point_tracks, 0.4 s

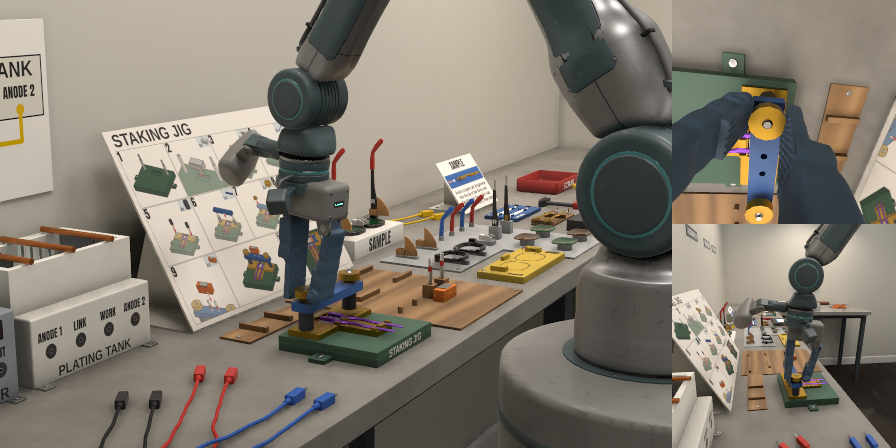R -49 83 1439, -6 96 26, -76 -21 62, 27. Base. Camera 454, -1 -98 -21
0: (301.7, 197.2, 1.407)
1: (310.5, 292.4, 1.424)
2: (283.6, 283.2, 1.453)
base: (0.000, 0.000, 0.000)

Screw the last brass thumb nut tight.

0: (302.6, 197.5, 1.408)
1: (303.7, 291.9, 1.427)
2: (306.6, 281.9, 1.461)
